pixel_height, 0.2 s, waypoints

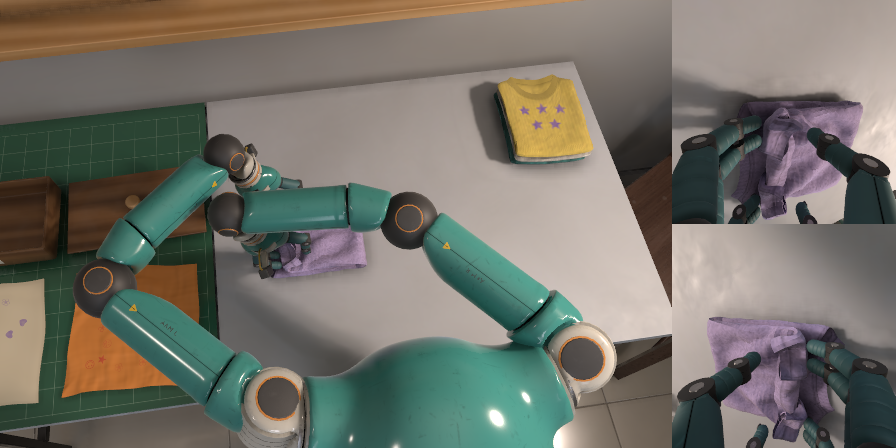R -89 1088 439, 37 93 6, -91 38 -17, 50, tips 0 -34 145, 12 33 146, -12 33 146. L -108 1088 557, 36 93 7, 91 -37 17, 50, tips 0 34 145, 12 -32 147, -12 -33 147. Base. Camera 1140, 0 91 42, 100 0 0

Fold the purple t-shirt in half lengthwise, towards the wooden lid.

R289254052500500501499t500500500i500500500m500500500 L282202052500500501501t500500501i500500500m500500500 B500500500
